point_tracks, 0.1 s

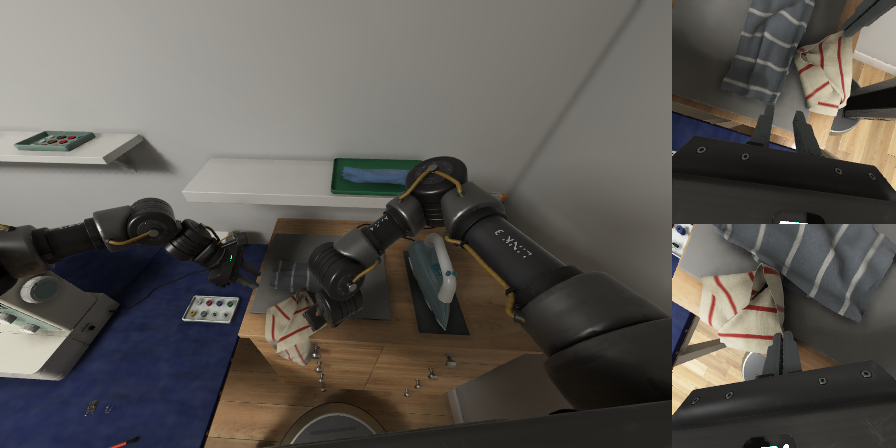R -42 243 617, -23 46 86, 77 -45 45, 2. L -233 158 642, 50 58 64, 7 71 -70, 28. Base. Head -5 45. Camera 1525, 0 -71 -71
0: (329.0, 305.0, 0.514)
1: (316.7, 313.8, 0.612)
2: (323.0, 308.8, 0.622)
10: (219.0, 257.7, 0.565)
11: (252.2, 285.6, 0.625)
12: (255.2, 270.9, 0.659)
base: (0.000, 0.000, 0.000)
head: (-0.087, 0.787)

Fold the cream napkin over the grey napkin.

0: (337.1, 299.8, 0.522)
1: (321.6, 310.7, 0.617)
2: (327.3, 304.8, 0.629)
10: (219.0, 257.8, 0.565)
11: (252.1, 285.6, 0.625)
12: (255.2, 270.9, 0.658)
